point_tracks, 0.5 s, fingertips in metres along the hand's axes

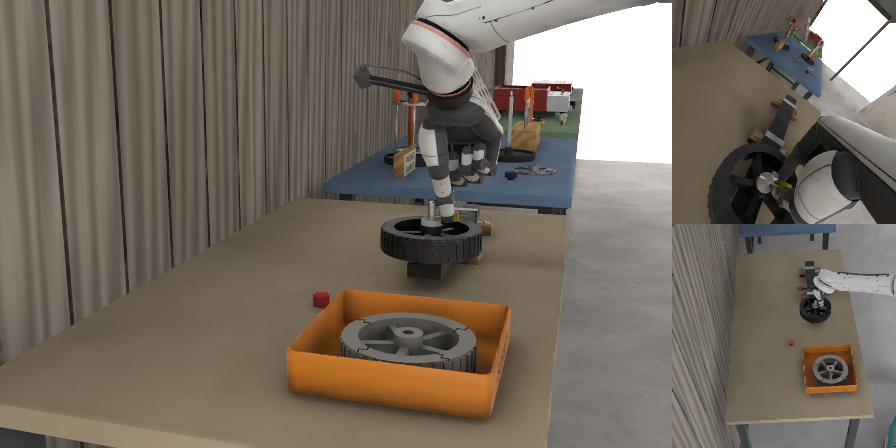R 165 -23 1205, 1 97 24, 34 -23 91, 0, tips 13 56 174, 22 83 178, 9 64 89, -14 61 80, -32 59 73. Camera 382, 0 -97 -24
0: (445.0, 129.0, 1.176)
1: (441.7, 209.2, 1.196)
2: (444.6, 206.4, 1.214)
3 thumb: (0.013, 0.056, 0.174)
4 index: (0.022, 0.083, 0.178)
5 middle: (0.009, 0.064, 0.089)
6 ring: (-0.014, 0.061, 0.080)
7 little: (-0.032, 0.059, 0.073)

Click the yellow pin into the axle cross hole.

0: (444.1, 128.0, 1.175)
1: (440.1, 208.1, 1.195)
2: (442.8, 205.4, 1.213)
3 thumb: (0.013, 0.057, 0.174)
4 index: (0.022, 0.082, 0.178)
7 little: (-0.031, 0.059, 0.073)
